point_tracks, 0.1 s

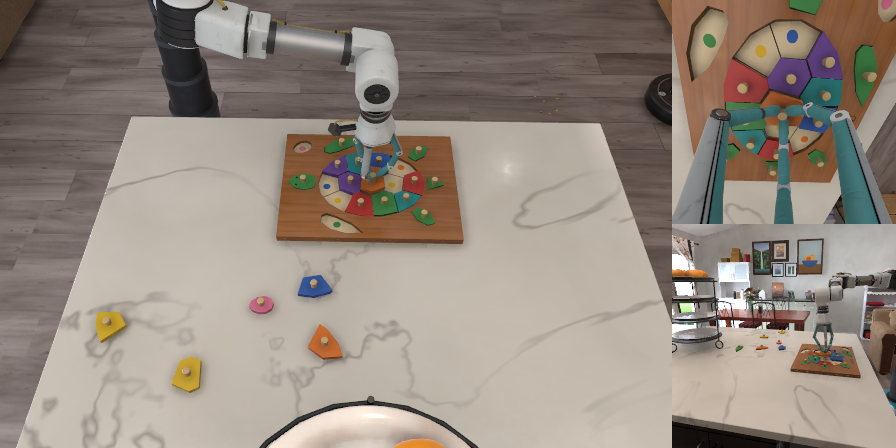R 82 -111 1284, 3 51 86, 36 -80 47, 8, tips 0 -12 199, 8 4 199, -10 5 199. Base. Camera 1013, 0 -60 -80
0: (373.2, 139.1, 1.181)
1: (369.6, 178.2, 1.278)
2: (373.8, 168.6, 1.291)
3: (0.000, -0.012, 0.199)
4: (0.008, 0.004, 0.199)
5: (-0.010, 0.005, 0.199)
base: (0.000, 0.000, 0.000)

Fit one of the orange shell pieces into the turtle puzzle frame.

0: (371.3, 139.9, 1.185)
1: (369.3, 177.3, 1.284)
2: (372.1, 170.4, 1.293)
3: (0.000, 0.002, 0.194)
4: (-0.008, -0.005, 0.192)
5: (0.008, -0.007, 0.190)
